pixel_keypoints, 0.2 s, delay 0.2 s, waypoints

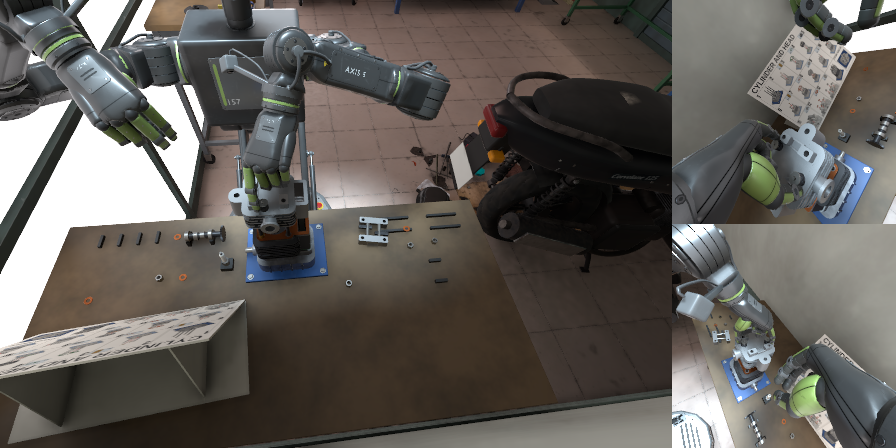R -285 -148 514, 16 39 91, 66 64 -39, 6, tips 15 37 124, 24 57 125, 6 57 126, -10 40 66, -22 40 59. L -124 -72 582, -1 57 82, 34 -77 54, 47, tips 16 -10 125, 14 -100 124, 6 -45 63, -11 -43 56, -22 -42 51. Base. Camera 1498, 3 -55 -83

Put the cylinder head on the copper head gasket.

R267276499325361498330371502t501501500i501500501m500499500r500500500l500500500 L424385546441441531429471546t505453486i505559492m500500500r500501500l501501501 B500500500
